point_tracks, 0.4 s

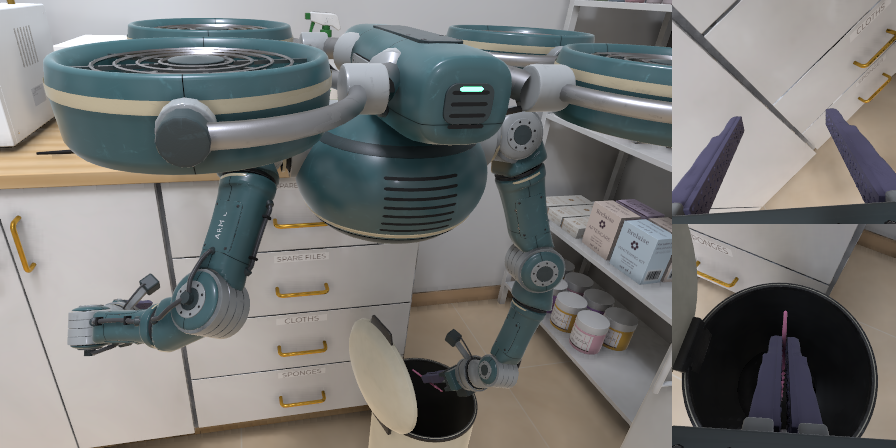R 218 359 1061, -40 34 85, 85 -22 49, 4. L -341 185 902, 11 14 98, 85 51 -16, 80. Camera 1212, 3 -89 -46
0: (460.8, 373.6, 0.959)
1: (424.4, 378.5, 1.056)
2: (431.9, 374.6, 1.067)
10: (129.7, 320.7, 0.784)
11: (183.1, 330.1, 0.894)
12: (143.6, 302.9, 0.910)

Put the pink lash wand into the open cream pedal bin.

0: (460.6, 377.3, 0.963)
1: (424.8, 381.5, 1.061)
2: (431.2, 378.2, 1.070)
10: (131.2, 325.4, 0.788)
11: (184.1, 334.2, 0.898)
12: (144.7, 307.1, 0.914)
